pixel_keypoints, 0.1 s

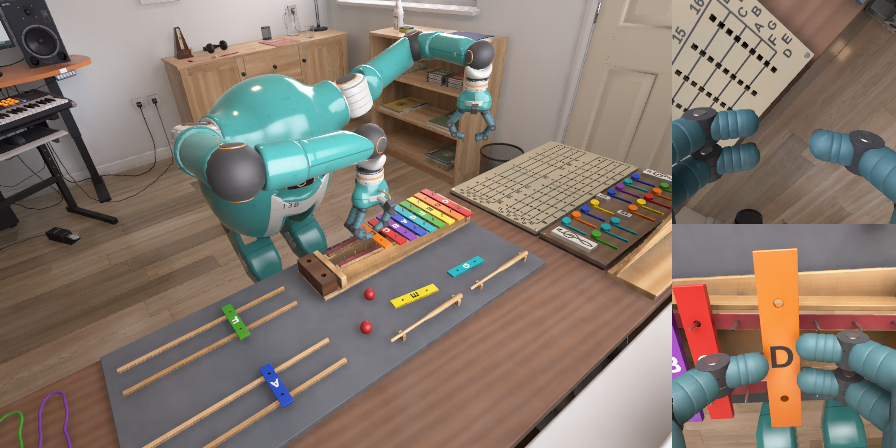R 84 23 944, 7 82 57, -82 37 -43, 16, tips 0 -18 130, 12 15 131, -12 15 131. L 392 -248 1168, 7 82 57, -95 -12 29, 28, tips 0 23 129, 12 -22 130, -12 -22 130. Base. Camera 662, -7 -82 -57

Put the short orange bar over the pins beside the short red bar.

R537441525542502520535508527t500505497i500495498m500496498 L636312500t500499500i500500500m500500500 B500500500
